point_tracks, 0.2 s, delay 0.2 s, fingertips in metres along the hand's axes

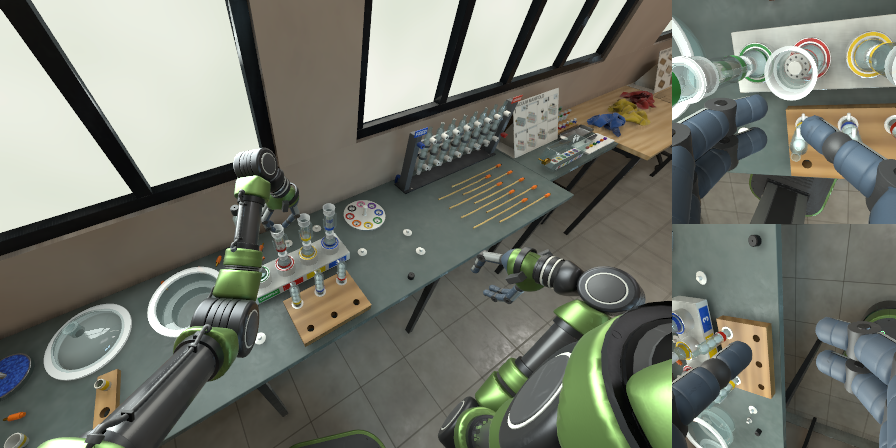R 359 134 667, -24 37 90, 52 83 -20, 41, tips 0 -29 145, 12 28 147, -12 28 147. L -170 1 822, -24 63 74, 92 -11 39, 21, tips 0 19 145, 12 -19 147, -12 -18 146. Base. Camera 1691, 0 -67 -74
0: (526.5, 267.7, 0.559)
1: (475.9, 267.9, 0.673)
2: (491.7, 289.7, 0.661)
3 thumb: (0.000, -0.029, 0.145)
4 index: (0.012, 0.028, 0.147)
5 middle: (-0.012, 0.028, 0.147)
10: (281.6, 195.0, 0.734)
11: (284.5, 222.8, 0.830)
12: (270.8, 224.2, 0.814)
13 thumb: (0.000, 0.019, 0.145)
14 index: (0.012, -0.019, 0.147)
15 middle: (-0.012, -0.018, 0.146)
base: (0.000, 0.000, 0.000)

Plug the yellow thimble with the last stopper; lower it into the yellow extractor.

0: (526.5, 267.8, 0.559)
1: (475.9, 267.9, 0.673)
2: (491.8, 289.8, 0.661)
3 thumb: (0.000, -0.030, 0.145)
4 index: (0.012, 0.029, 0.147)
10: (273.1, 238.2, 0.723)
11: (275.0, 262.1, 0.817)
12: (260.6, 262.0, 0.803)
13 thumb: (0.000, 0.020, 0.145)
15 middle: (-0.012, -0.019, 0.146)
